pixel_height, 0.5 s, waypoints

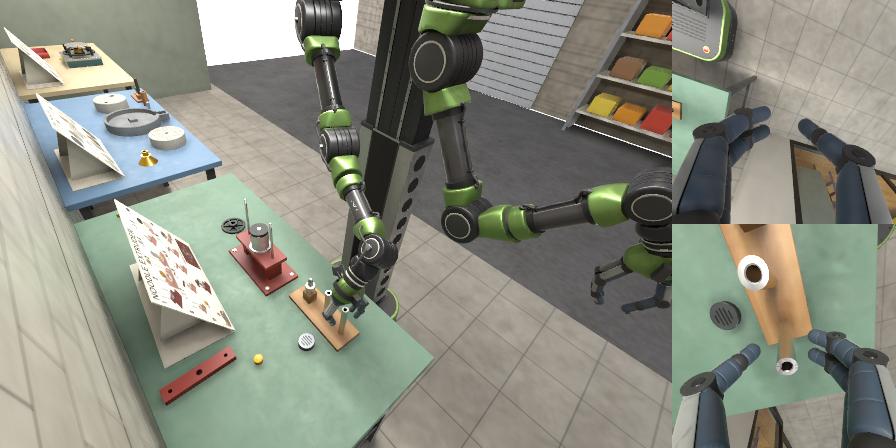R 87 752 484, 0 100 0, 87 0 50, 52, tips 0 -35 145, 12 34 147, -12 34 146. L 600 475 371, 0 100 0, 84 0 -55, 30, tips 0 24 146, 12 -23 147, -12 -23 147. Base. Camera 856, 6 65 75, 100 -9 0

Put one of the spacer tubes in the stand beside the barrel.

R343316097500500500483t500509500i500491500m500491500 L614300380500500500501t500500500i500500500m500500500 B500500500
